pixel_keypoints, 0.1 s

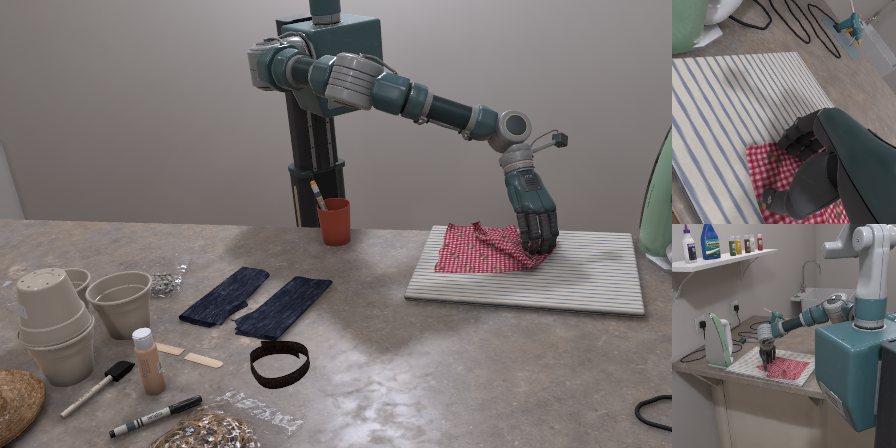R 395 33 1348, 9 91 41, 20 38 -90, 48, tips 15 15 124, 21 78 126, 4 78 125, -13 79 122, -28 81 109. Camera 1558, -10 -91 -41

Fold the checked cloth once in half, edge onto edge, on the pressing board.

R701440501693516498707534504t500505500i500495500m500495500r500495500l500495500
